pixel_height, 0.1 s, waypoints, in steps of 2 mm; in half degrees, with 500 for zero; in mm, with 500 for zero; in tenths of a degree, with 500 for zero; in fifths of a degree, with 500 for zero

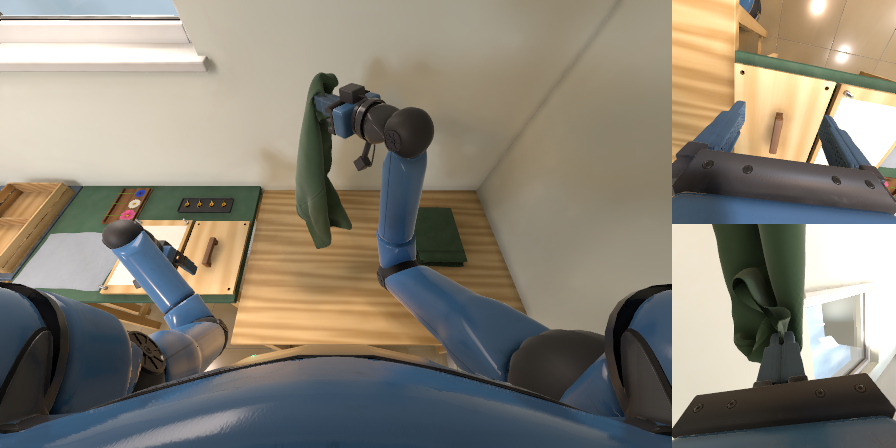R -27 280 484, -63 21 75, -77 0 -64, 4. L -510 715 283, 0 100 0, -100 0 0, 94. Base. Head 0 57. Camera 1757, 0 84 54, 100 0 0

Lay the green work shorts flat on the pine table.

R322101739499500499496 L176269521 B500500500 E503499
